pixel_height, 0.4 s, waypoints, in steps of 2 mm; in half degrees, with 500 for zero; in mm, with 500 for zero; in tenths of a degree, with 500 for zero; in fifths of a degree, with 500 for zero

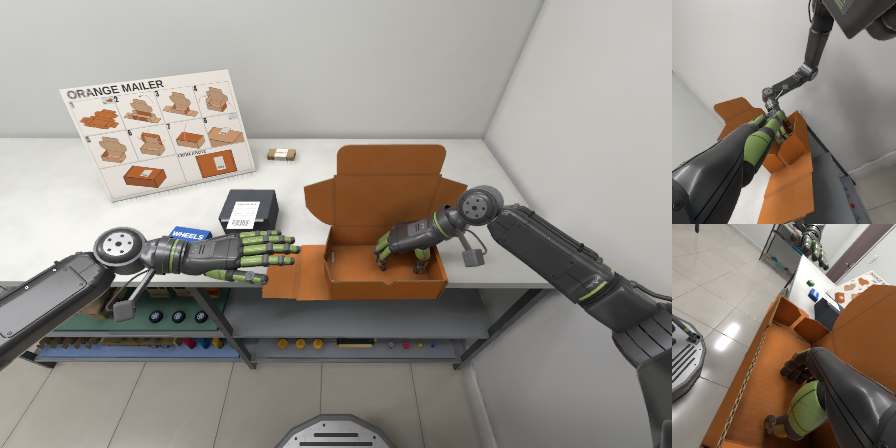R 147 520 353, -1 100 0, -99 -1 16, 61, tips 15 8 124, 21 84 126, 4 84 125, -13 85 122, -27 87 110. L -147 458 279, 54 84 8, -83 55 -10, 29, tips 56 -104 74, 27 -143 97, 5 -153 102, -18 -145 97, -40 -123 86. Base. Head 0 47. Camera 1338, 0 73 68, 100 0 0

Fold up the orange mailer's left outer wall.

R398269403499500500485t498506500i500500499m501501501r500499500 L259279440500500500526t527541519i497507506m499505504r502502502l501498498 B500500500
